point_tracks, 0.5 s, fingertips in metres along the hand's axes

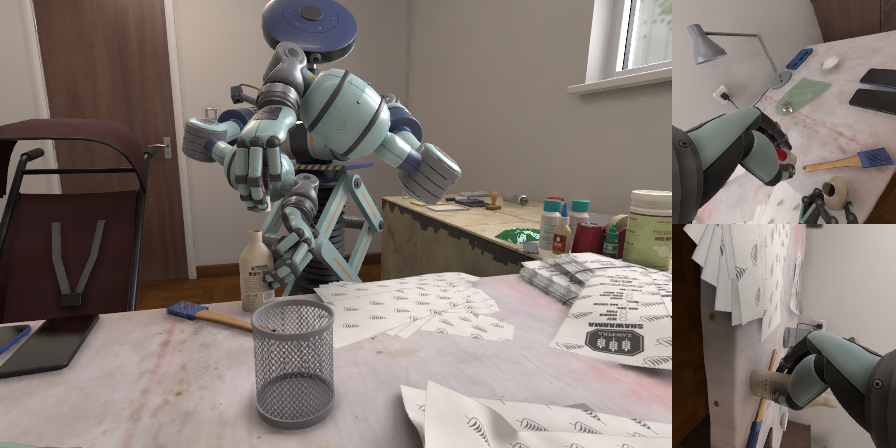R -114 87 629, -63 66 -42, 62 10 -78, 22, tips 15 28 124, 24 64 125, 6 66 125, -10 43 56. L -109 -36 547, 1 98 20, 13 -20 97, 18, tips 15 -30 124, 23 -63 125, 6 -63 125, -10 -44 55. Camera 260, -1 -98 -20
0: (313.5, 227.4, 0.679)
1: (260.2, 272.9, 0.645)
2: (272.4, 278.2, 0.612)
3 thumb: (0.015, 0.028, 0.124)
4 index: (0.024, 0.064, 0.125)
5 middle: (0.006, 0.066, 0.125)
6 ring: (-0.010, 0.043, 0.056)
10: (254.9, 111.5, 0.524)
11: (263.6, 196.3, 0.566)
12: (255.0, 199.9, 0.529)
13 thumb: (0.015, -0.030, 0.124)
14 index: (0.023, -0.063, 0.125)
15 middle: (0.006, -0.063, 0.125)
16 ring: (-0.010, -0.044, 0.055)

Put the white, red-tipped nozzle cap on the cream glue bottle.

0: (313.4, 227.7, 0.679)
1: (262.3, 274.2, 0.639)
2: (270.2, 277.6, 0.618)
3 thumb: (0.021, 0.056, 0.114)
4 index: (0.022, 0.049, 0.121)
5 middle: (0.006, 0.054, 0.120)
10: (252.1, 114.8, 0.559)
11: (256.5, 194.9, 0.595)
12: (256.8, 196.9, 0.573)
13 thumb: (0.017, -0.052, 0.116)
14 index: (0.022, -0.053, 0.122)
15 middle: (0.005, -0.052, 0.120)
